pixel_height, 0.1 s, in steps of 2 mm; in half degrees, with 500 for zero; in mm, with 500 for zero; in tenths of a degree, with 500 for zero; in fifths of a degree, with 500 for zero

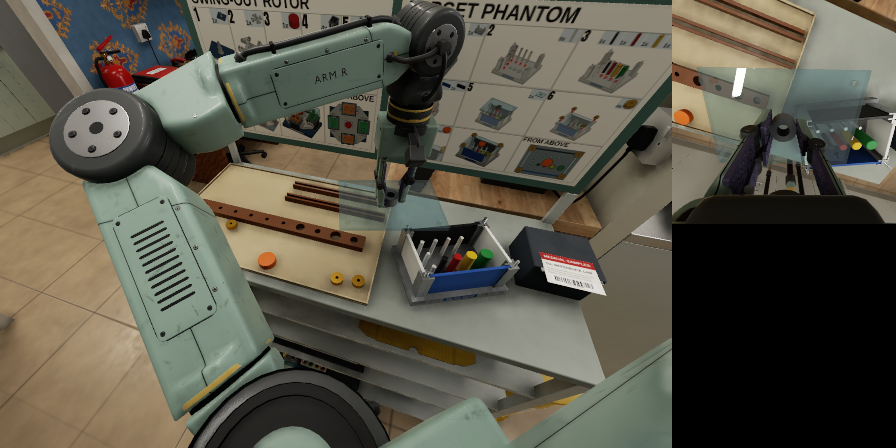R 107 323 382, -1 100 0, 100 1 2, 30. Base. Head -23 47. Camera 1346, 0 73 68, 100 0 0

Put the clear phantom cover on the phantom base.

R418201512500496499491 B500500500
